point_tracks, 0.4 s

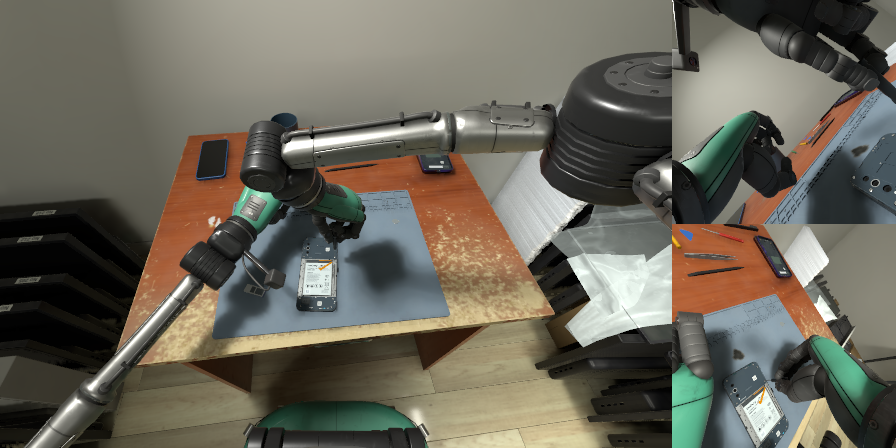R -4 19 507, -5 70 71, 89 -29 35, 0, tips 13 38 124, 21 48 122, 4 54 123, -9 33 67, -19 34 62. L -94 -59 587, 26 -20 94, -38 88 29, 10, tips 17 -29 107, 18 -65 108, 6 -43 74, -10 -40 66, -21 -40 60. Base. Head 0 44. Camera 1257, 0 -60 -80
0: (336.5, 180.0, 0.421)
1: (327.8, 235.1, 0.503)
2: (337.7, 231.8, 0.510)
3: (0.013, 0.038, 0.124)
4: (0.021, 0.048, 0.122)
5: (0.004, 0.054, 0.123)
6: (-0.009, 0.033, 0.067)
7: (-0.019, 0.034, 0.062)
10: (261.0, 202.6, 0.474)
11: (287.8, 201.6, 0.591)
12: (292.7, 188.5, 0.583)
13: (0.017, -0.029, 0.107)
14: (0.018, -0.065, 0.108)
15: (0.006, -0.043, 0.074)
16: (-0.010, -0.040, 0.066)
17: (-0.021, -0.040, 0.060)
base: (0.000, 0.000, 0.000)
head: (0.003, 0.766)

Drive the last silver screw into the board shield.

0: (337.2, 178.8, 0.420)
1: (328.2, 234.6, 0.502)
2: (338.3, 231.3, 0.509)
3: (0.011, 0.046, 0.122)
4: (0.020, 0.047, 0.122)
5: (0.005, 0.049, 0.120)
7: (-0.018, 0.034, 0.063)
10: (261.1, 202.6, 0.474)
11: (287.8, 201.5, 0.592)
12: (292.7, 188.5, 0.583)
13: (0.017, -0.028, 0.107)
16: (-0.010, -0.040, 0.065)
head: (0.004, 0.766)
